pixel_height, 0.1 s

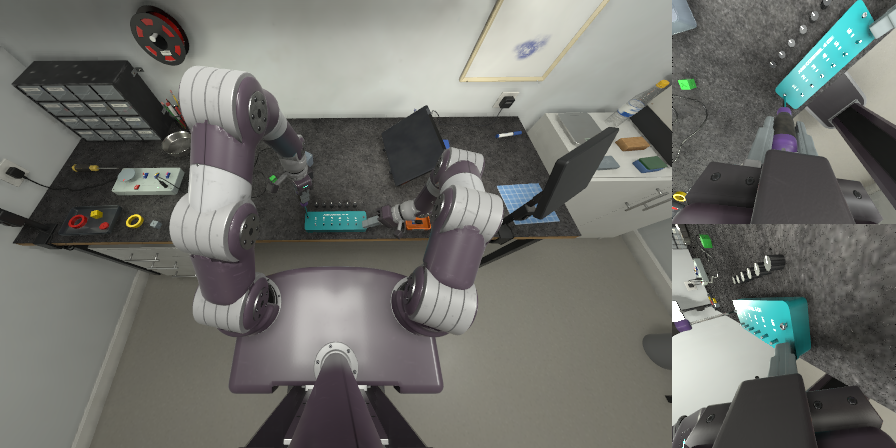R 119 809 392, -81 59 -1, 59 81 2, 0. L -116 652 427, 0 100 0, 56 0 -83, 30. Base. Head 0 64. Camera 856, 0 90 44, 100 0 0

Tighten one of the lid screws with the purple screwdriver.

R364224040500500498500 L301194201500500500471 B500500500
